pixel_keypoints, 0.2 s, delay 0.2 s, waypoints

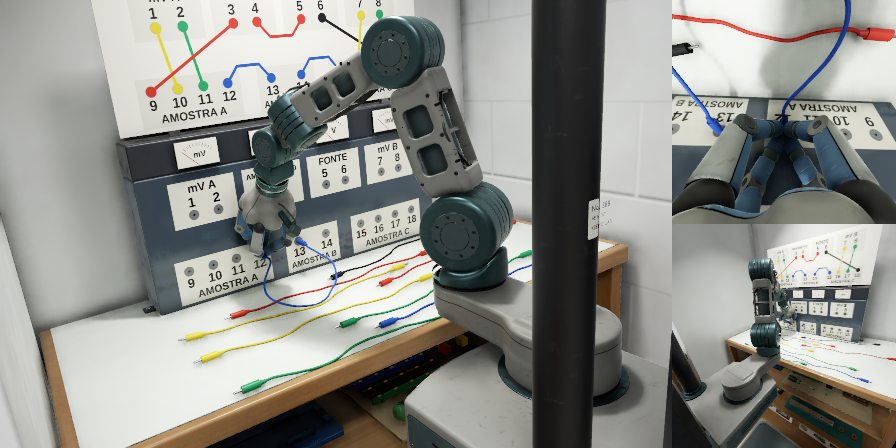R -154 46 1136, -21 72 67, -96 -29 1, 4, tips 0 -14 157, 12 0 157, 0 9 155, -8 0 155. Base. Camera 441, -10 -95 -28

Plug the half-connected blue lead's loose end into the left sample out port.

R430466509427530509419526509t500523485i466500474m500469477r530500477 B501500499
